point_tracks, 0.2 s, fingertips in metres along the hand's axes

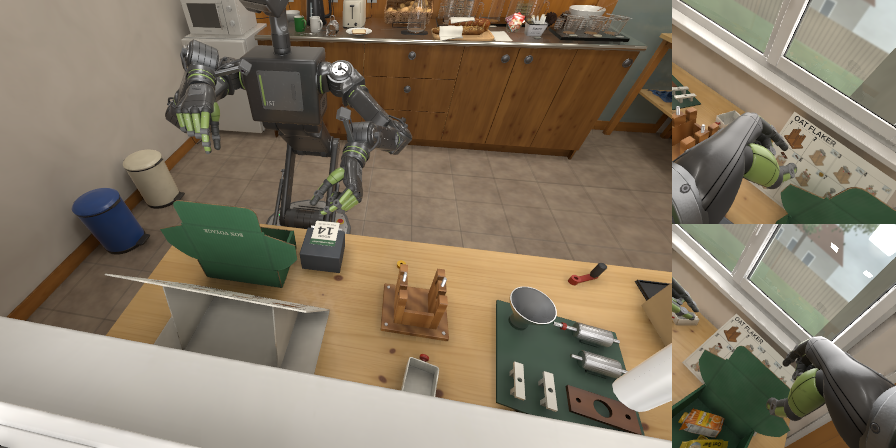R -286 -181 698, 6 93 36, 8 35 -93, 36, tips 15 12 124, 15 82 125, 6 43 74, -10 40 66, -21 39 59. L -36 -41 675, -77 64 -1, -51 -60 62, 11, tips 15 -28 125, 15 -65 126, 6 -43 75, -10 -41 66, -22 -39 59. Base. Camera 756, -2 -70 -71
0: (200.0, 88.3, 0.656)
1: (214.9, 143.6, 0.724)
2: (207.6, 146.2, 0.672)
3 thumb: (0.015, 0.012, 0.124)
4 index: (0.015, 0.082, 0.125)
5 middle: (0.006, 0.043, 0.074)
6 ring: (-0.010, 0.040, 0.066)
7 little: (-0.021, 0.039, 0.059)
10: (359.9, 170.6, 0.676)
11: (315.5, 200.9, 0.685)
12: (322.1, 208.8, 0.665)
13 thumb: (0.015, -0.028, 0.125)
14 index: (0.015, -0.065, 0.126)
15 middle: (0.006, -0.043, 0.075)
16 ring: (-0.010, -0.041, 0.066)
17 little: (-0.022, -0.039, 0.059)
base: (0.000, 0.000, 0.000)

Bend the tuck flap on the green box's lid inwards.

0: (200.7, 88.9, 0.655)
1: (215.6, 144.2, 0.724)
2: (208.3, 147.0, 0.672)
3 thumb: (0.015, 0.011, 0.124)
5 middle: (0.006, 0.044, 0.074)
10: (360.5, 171.2, 0.676)
11: (316.1, 201.5, 0.684)
12: (322.7, 209.4, 0.665)
17 little: (-0.021, -0.039, 0.059)
base: (-0.007, -0.002, -0.010)
